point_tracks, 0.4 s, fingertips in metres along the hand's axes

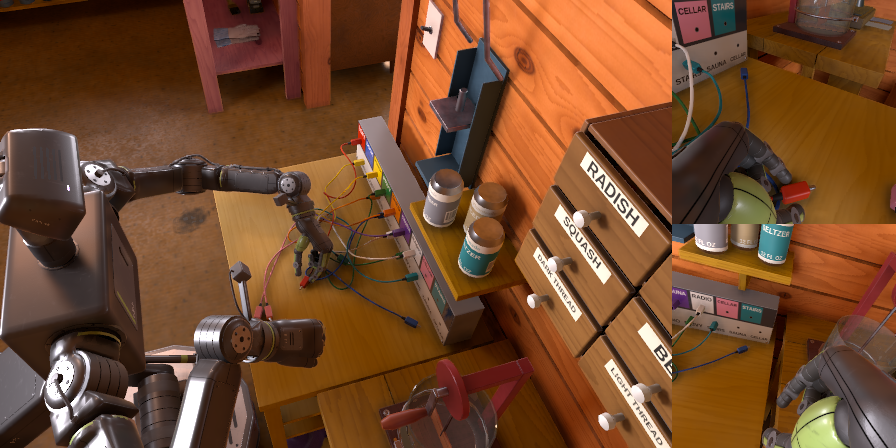R -61 200 953, -3 29 96, 100 -3 4, 12, tips 15 28 125, 15 65 125, 6 44 74, -10 41 66, -22 39 59. L -74 124 1311, -31 93 20, -89 -36 28, 11, tips 15 -28 124, 16 -65 126, 6 -43 74, -10 -40 66, -21 -39 60. Base. Camera 1125, 1 -62 -78
0: (298.5, 329.1, 0.838)
1: (292.0, 335.9, 0.952)
2: (309.9, 335.1, 0.953)
3 thumb: (0.015, 0.028, 0.125)
4 index: (0.015, 0.065, 0.125)
5 middle: (0.006, 0.044, 0.074)
6 ring: (-0.010, 0.041, 0.066)
7 little: (-0.022, 0.039, 0.059)
10: (319.8, 228.0, 1.286)
11: (299.3, 271.0, 1.315)
12: (310.4, 275.9, 1.306)
13 thumb: (0.015, -0.028, 0.124)
14 index: (0.016, -0.065, 0.126)
15 middle: (0.006, -0.043, 0.074)
16 ring: (-0.010, -0.040, 0.066)
17 little: (-0.021, -0.039, 0.060)
base: (0.000, 0.000, 0.000)

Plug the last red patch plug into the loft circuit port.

0: (298.5, 328.9, 0.838)
1: (292.0, 335.7, 0.952)
2: (309.9, 334.9, 0.953)
3 thumb: (0.015, 0.027, 0.125)
4 index: (0.014, 0.066, 0.125)
7 little: (-0.021, 0.039, 0.059)
10: (319.3, 229.7, 1.289)
11: (299.0, 272.6, 1.318)
12: (310.0, 277.4, 1.310)
13 thumb: (0.014, -0.029, 0.124)
14 index: (0.015, -0.065, 0.126)
15 middle: (0.006, -0.044, 0.075)
17 little: (-0.021, -0.039, 0.059)
